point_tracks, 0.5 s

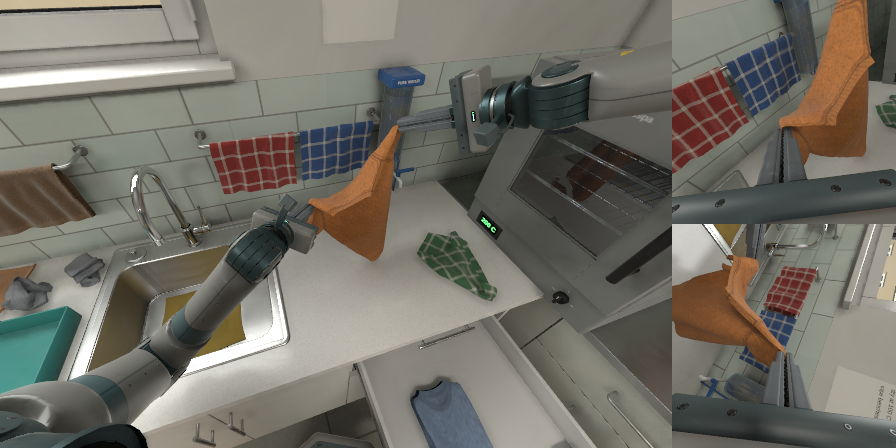R 148 -213 557, -63 -15 76, -35 -82 -45, 2. L -72 -37 669, 24 -35 91, 93 36 -11, 2. Base. Head 8 45. Camera 1629, 0 -71 -71
0: (460.4, 113.6, 0.465)
1: (405.6, 128.5, 0.562)
2: (403.1, 118.1, 0.552)
10: (287.8, 225.0, 0.560)
11: (310.9, 210.1, 0.667)
12: (303.1, 207.0, 0.670)
base: (0.000, 0.000, 0.000)
head: (0.139, 0.784)

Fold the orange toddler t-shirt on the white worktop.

0: (463.6, 116.9, 0.520)
1: (416.4, 132.5, 0.623)
2: (413.6, 122.0, 0.613)
10: (278.7, 182.2, 0.528)
11: (304.7, 180.7, 0.640)
12: (298.5, 175.6, 0.641)
